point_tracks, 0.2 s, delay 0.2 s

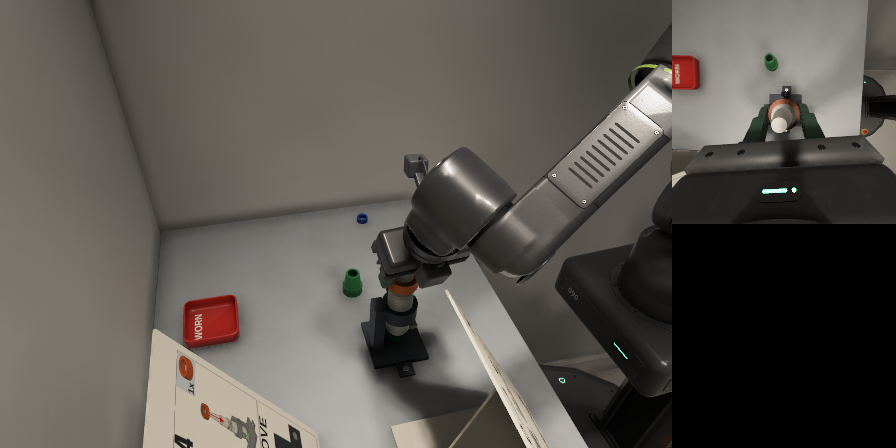R 93 69 692, -13 43 89, 95 -20 23, 43. Camera 652, 0 -76 -65
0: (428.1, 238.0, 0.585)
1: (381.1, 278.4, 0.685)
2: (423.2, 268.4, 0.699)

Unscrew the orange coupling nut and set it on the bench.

0: (450.9, 221.9, 0.603)
1: (396.1, 284.6, 0.672)
2: (409.8, 259.8, 0.708)
